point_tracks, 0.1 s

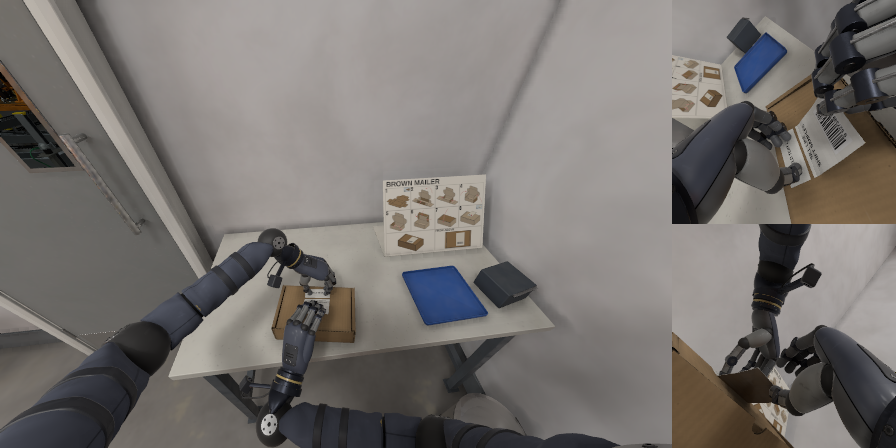R -62 233 587, 42 -30 86, -9 -95 -29, 25, tips 14 27 124, 21 67 126, 4 67 125, -12 67 121, -27 70 109. L -56 204 685, 1 77 64, -100 2 -2, 32, tips 18 -24 124, 21 -71 125, 4 -70 125, -12 -73 121, -27 -75 109. Base. Camera 1458, 0 -77 -64
0: (283.1, 347.4, 0.485)
1: (312.3, 318.9, 0.594)
2: (310.2, 304.4, 0.581)
3: (0.014, 0.027, 0.124)
4: (0.021, 0.067, 0.126)
5: (0.004, 0.067, 0.125)
6: (-0.012, 0.067, 0.121)
7: (-0.027, 0.070, 0.109)
10: (314.3, 264.2, 0.609)
11: (308.3, 290.0, 0.685)
12: (325.4, 289.5, 0.686)
13: (0.018, -0.024, 0.124)
14: (0.021, -0.071, 0.125)
15: (0.004, -0.070, 0.125)
16: (-0.012, -0.073, 0.121)
17: (-0.027, -0.075, 0.109)
base: (0.000, 0.000, 0.000)

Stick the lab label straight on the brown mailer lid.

0: (281.5, 350.3, 0.478)
1: (311.2, 320.7, 0.587)
2: (309.2, 306.9, 0.575)
3: (0.013, 0.029, 0.124)
4: (0.021, 0.068, 0.126)
6: (-0.012, 0.068, 0.121)
10: (313.9, 266.8, 0.617)
11: (307.4, 292.0, 0.693)
12: (325.1, 291.6, 0.694)
13: (0.015, -0.022, 0.124)
14: (0.021, -0.072, 0.126)
15: (0.004, -0.072, 0.125)
